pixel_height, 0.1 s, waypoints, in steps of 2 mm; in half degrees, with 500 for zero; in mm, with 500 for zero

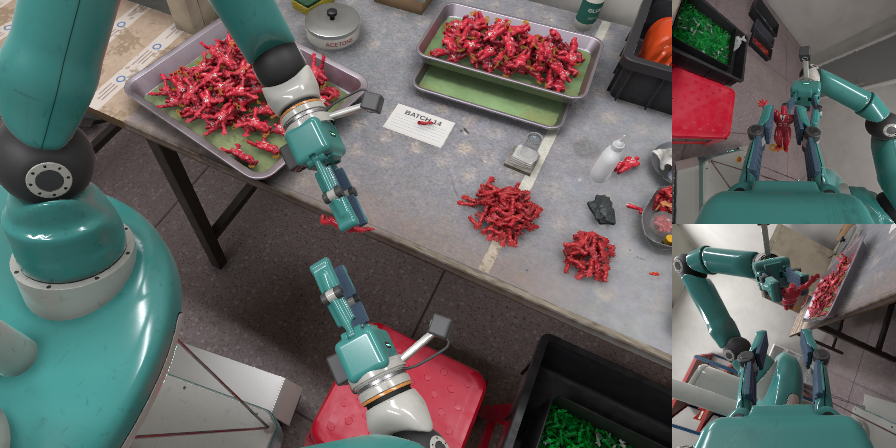R -28 563 289, -40 -13 91, 33 90 28, 42. L -2 539 361, 40 41 -82, -33 -77 -54, 26. Camera 1501, -3 84 55, 100 4 0

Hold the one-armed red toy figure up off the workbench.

R331274469500500500500 L346234481484506498474
